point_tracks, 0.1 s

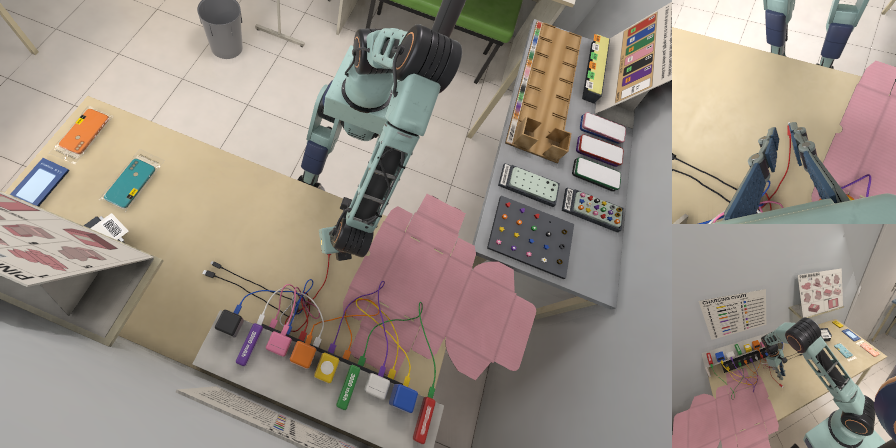R -13 42 1053, -17 5 98, 97 -14 18, 21. Base. Camera 1105, 10 -37 -92
0: (338.1, 237.7, 0.935)
1: (322.9, 239.3, 1.050)
2: (337.7, 237.0, 1.057)
base: (0.000, 0.000, 0.000)

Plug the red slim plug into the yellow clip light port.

0: (333.2, 242.3, 0.977)
1: (321.1, 242.1, 1.094)
2: (335.6, 242.0, 1.099)
